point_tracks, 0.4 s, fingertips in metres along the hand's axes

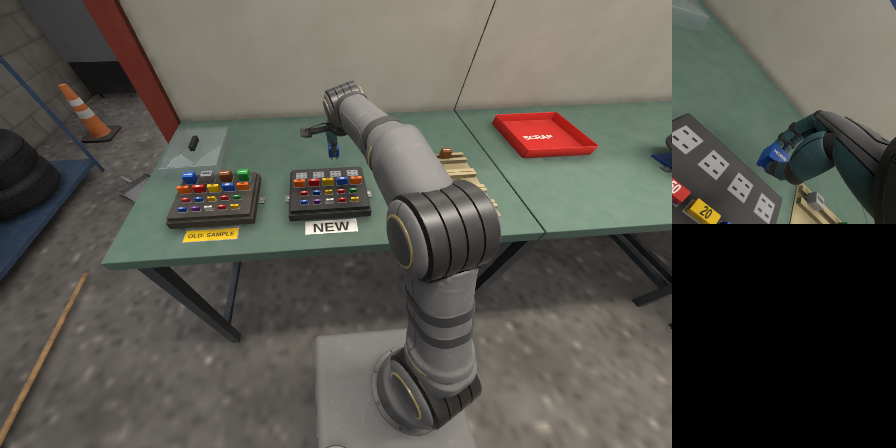R -7 -205 670, 0 54 84, -9 -84 53, 17, tips 12 24 104, 20 52 106, 6 53 105. Base. Camera 505, 0 -62 -78
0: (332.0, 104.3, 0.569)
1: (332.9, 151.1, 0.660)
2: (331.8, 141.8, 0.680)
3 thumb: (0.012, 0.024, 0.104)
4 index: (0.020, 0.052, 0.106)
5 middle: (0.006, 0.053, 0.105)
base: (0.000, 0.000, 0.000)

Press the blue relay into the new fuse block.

0: (294.2, 117.1, 0.563)
1: (300.4, 160.6, 0.658)
2: (300.2, 154.8, 0.670)
3 thumb: (0.015, 0.045, 0.097)
4 index: (0.018, 0.041, 0.102)
5 middle: (0.005, 0.045, 0.101)
